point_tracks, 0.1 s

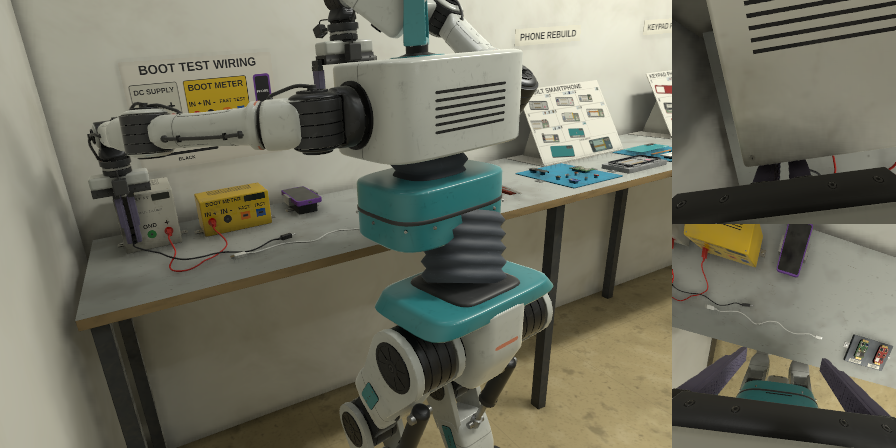R 31 -259 1071, 8 94 34, 85 -24 47, 128. L -509 33 1132, 7 93 36, 91 -20 35, 11. Base. Camera 424, -8 -94 -34
0: (344.4, 61.2, 1.031)
1: (321.3, 118.7, 1.037)
2: (373.2, 110.6, 1.106)
10: (121.7, 190.6, 1.089)
11: (139.6, 234.9, 1.137)
12: (126.5, 237.5, 1.126)
base: (0.000, 0.000, 0.000)

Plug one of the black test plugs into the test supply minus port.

0: (344.5, 61.1, 1.030)
1: (321.4, 118.6, 1.036)
2: (373.2, 110.5, 1.106)
10: (121.5, 190.2, 1.089)
11: (141.8, 234.1, 1.139)
12: (124.0, 237.6, 1.124)
